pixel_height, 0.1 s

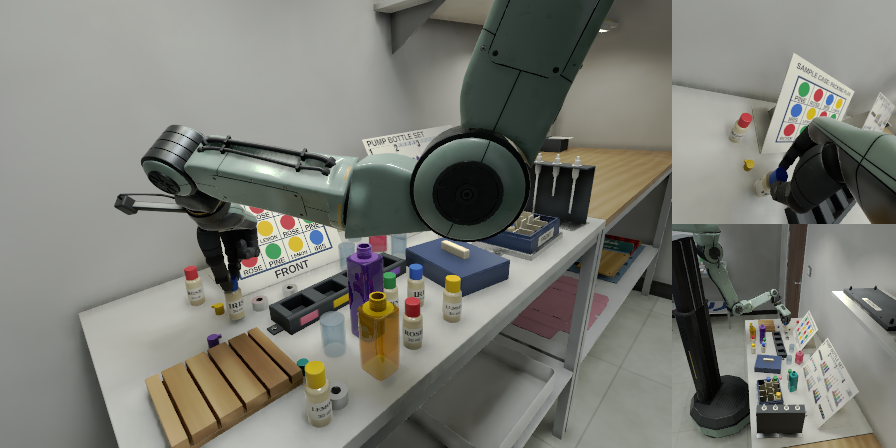R -211 289 574, 0 100 -1, 8 1 100, 7, tips 20 38 148, 21 75 150, 8 53 84, -13 48 74. Base. Camera 378, -2 33 94, 100 7 0

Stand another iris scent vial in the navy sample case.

R234264110500500500493t501512497i502489496m500500496r500501497 B500500500
